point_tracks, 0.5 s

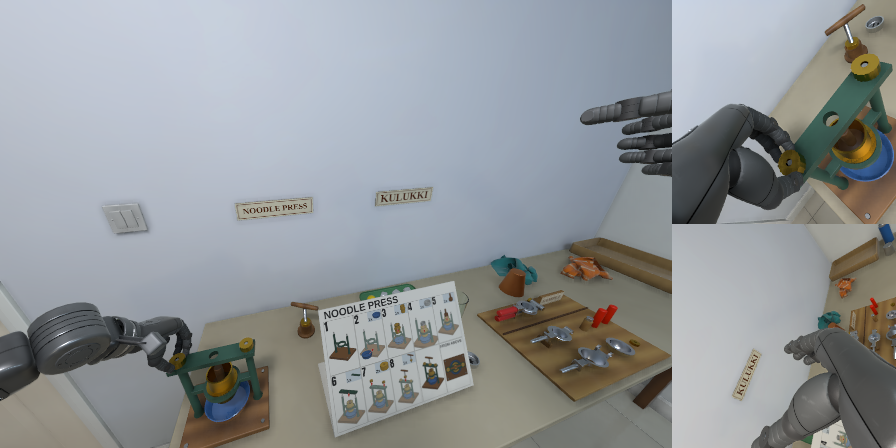R 306 -106 241, -43 -16 89, 90 -3 44, 96, tips 15 -12 123, 21 106 124, 4 106 125, -13 107 122, -28 104 102. L -355 298 494, 0 91 41, -9 40 -91, 20, tips 18 -29 124, 23 -67 126, 5 -63 125, -10 -43 56, -22 -42 51. Base. Camera 695, 0 -92 -40
0: (929.3, 78.1, 0.135)
1: (597.9, 114.4, 0.216)
2: (635.8, 132.4, 0.267)
3: (0.015, -0.012, 0.123)
4: (0.021, 0.106, 0.124)
5: (0.004, 0.106, 0.125)
6: (-0.013, 0.107, 0.122)
7: (-0.028, 0.104, 0.102)
10: (156.6, 317.5, 0.445)
11: (166.8, 367.0, 0.476)
12: (180.6, 349.5, 0.512)
13: (0.018, -0.029, 0.124)
14: (0.023, -0.067, 0.126)
15: (0.005, -0.063, 0.125)
16: (-0.010, -0.043, 0.056)
17: (-0.022, -0.042, 0.051)
base: (0.000, 0.000, 0.000)

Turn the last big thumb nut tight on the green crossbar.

0: (927.9, 78.4, 0.135)
1: (597.8, 114.5, 0.216)
2: (635.5, 132.6, 0.267)
10: (156.6, 316.0, 0.444)
11: (165.2, 367.6, 0.471)
12: (182.0, 346.8, 0.515)
13: (0.020, -0.025, 0.124)
14: (0.024, -0.071, 0.126)
15: (0.005, -0.068, 0.125)
16: (-0.011, -0.043, 0.056)
17: (-0.021, -0.042, 0.051)
